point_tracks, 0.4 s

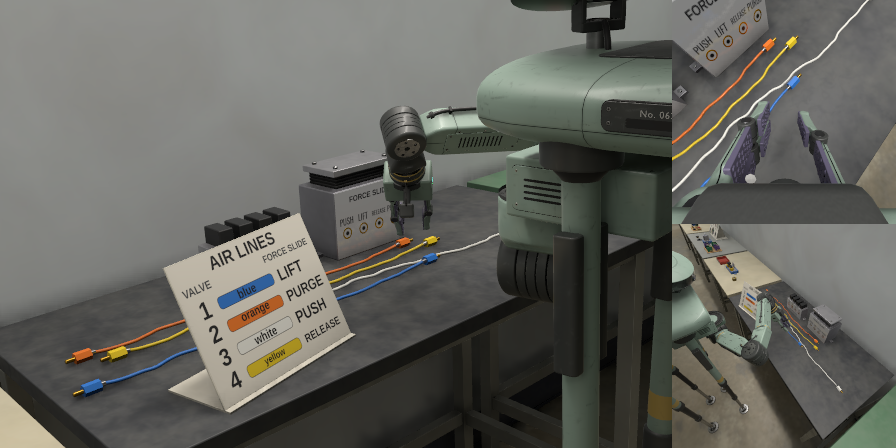R 146 -6 1581, 14 58 80, 99 -1 -17, 36. Base. Camera 593, -7 -95 -29
0: (407.4, 179.9, 1.486)
1: (397.3, 219.8, 1.586)
2: (426.9, 219.4, 1.577)
base: (0.000, 0.000, 0.000)

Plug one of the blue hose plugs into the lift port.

0: (407.6, 179.8, 1.485)
1: (397.6, 219.6, 1.586)
2: (427.1, 219.2, 1.576)
base: (0.073, -0.019, -0.071)
